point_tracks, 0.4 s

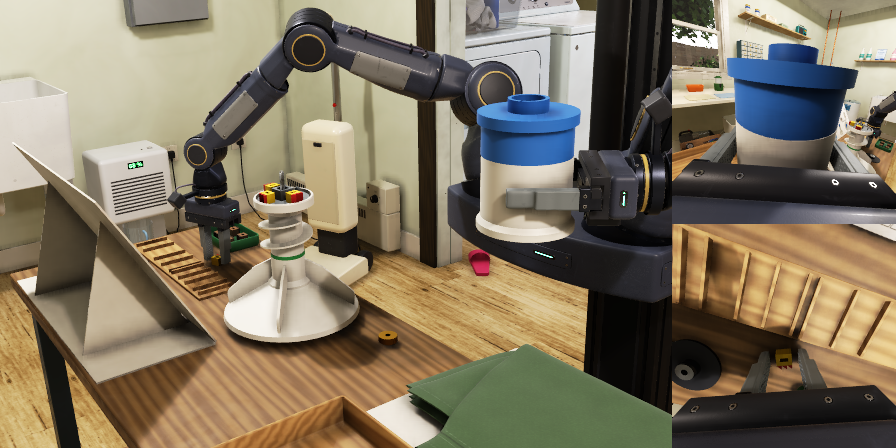R -245 65 1635, 5 94 33, -83 -15 54, 36. L 200 -45 889, -98 -1 17, 17 -34 93, 98. Base. Camera 1356, -5 -94 -34
0: (210.1, 198.9, 1.595)
1: (226.3, 256.9, 1.620)
2: (205.9, 252.2, 1.650)
10: (627.1, 182.1, 0.868)
11: (512.4, 167.9, 0.943)
12: (516.8, 198.7, 0.834)
base: (0.000, 0.000, 0.000)

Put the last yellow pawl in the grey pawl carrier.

0: (210.0, 198.9, 1.595)
1: (219.6, 255.3, 1.630)
2: (212.3, 253.7, 1.641)
10: (627.0, 181.8, 0.868)
11: (512.4, 168.6, 0.939)
12: (516.5, 196.9, 0.839)
